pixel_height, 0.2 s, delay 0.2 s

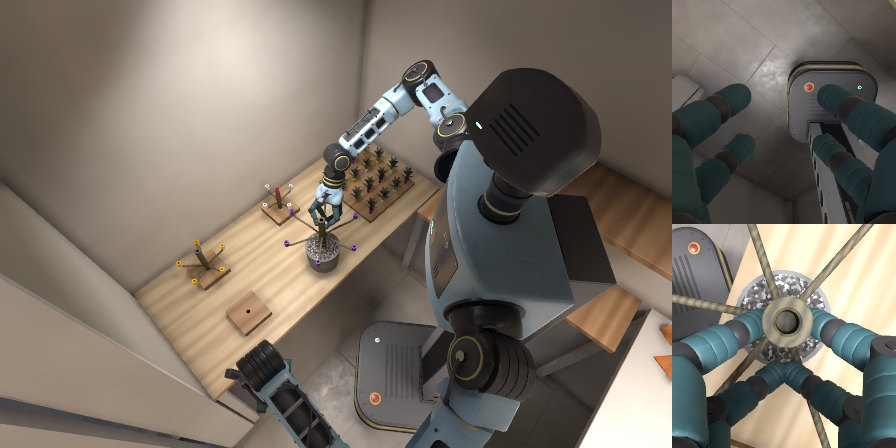R -29 972 661, -18 91 -38, -92 -2 38, 15, tips 19 -15 130, 19 17 131, -19 5 128, -19 -5 128. L -127 907 156, 0 100 0, 10 0 100, 39, tips 19 27 131, 19 -28 131, -19 -28 131, -19 28 131. Base. Camera 1201, 1 83 56, 100 -1 0

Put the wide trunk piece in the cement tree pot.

R323221222500500500485t500530482i500455466m500467472r500533472 L276387294500500500501t500500500i500500501m500500501r500500500
